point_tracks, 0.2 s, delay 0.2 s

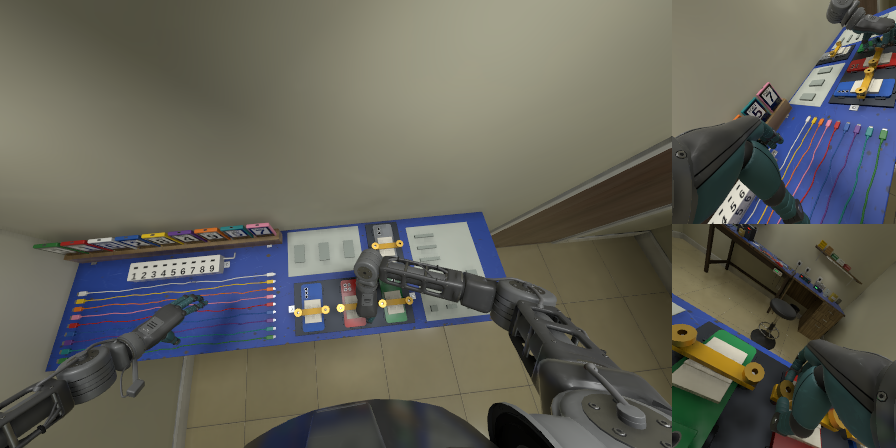R 108 288 788, 0 37 93, 0 93 -37, 11, tips 17 27 105, 18 64 106, 6 43 71, -10 40 63. L -423 283 650, 0 37 93, -44 84 -33, 96, tips 15 12 123, 21 -106 124, 4 -106 125, -13 -107 122. Base. Head -9 69. Camera 864, 0 -36 -93
0: (370.9, 303.4, 0.677)
1: (365.5, 300.1, 0.794)
2: (365.9, 309.5, 0.782)
3: (0.017, 0.027, 0.105)
4: (0.018, 0.064, 0.106)
5: (0.006, 0.043, 0.071)
6: (-0.010, 0.040, 0.063)
10: (158.7, 322.3, 0.538)
11: (175.7, 340.5, 0.631)
12: (201.8, 301.3, 0.669)
13: (0.015, 0.012, 0.123)
14: (0.021, -0.106, 0.124)
15: (0.004, -0.106, 0.125)
16: (-0.013, -0.107, 0.122)
base: (0.000, 0.000, 0.000)
head: (-0.151, 1.199)

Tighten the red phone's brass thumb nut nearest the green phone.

0: (371.0, 303.4, 0.676)
1: (365.7, 301.8, 0.791)
2: (365.7, 307.9, 0.783)
3: (0.020, 0.052, 0.094)
4: (0.022, 0.044, 0.095)
5: (0.006, 0.044, 0.066)
6: (-0.010, 0.041, 0.058)
10: (158.7, 322.4, 0.538)
11: (175.7, 340.6, 0.631)
12: (201.8, 301.4, 0.669)
head: (-0.153, 1.199)
